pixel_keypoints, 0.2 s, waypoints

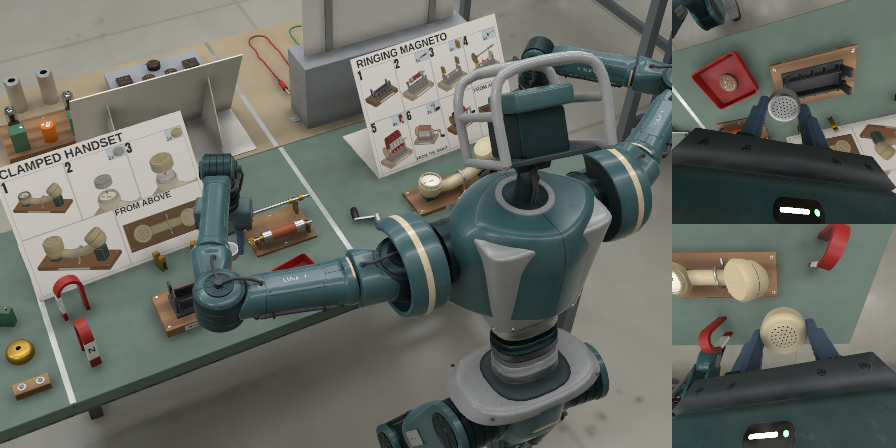R 439 -216 2049, 2 72 70, 78 -44 43, 58. L -220 48 1806, 0 72 70, -100 0 1, 42. Base. Camera 1459, -1 -71 -70

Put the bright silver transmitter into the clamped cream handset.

R694296500677369501698351499 L415450515408511518431519511 B500500500
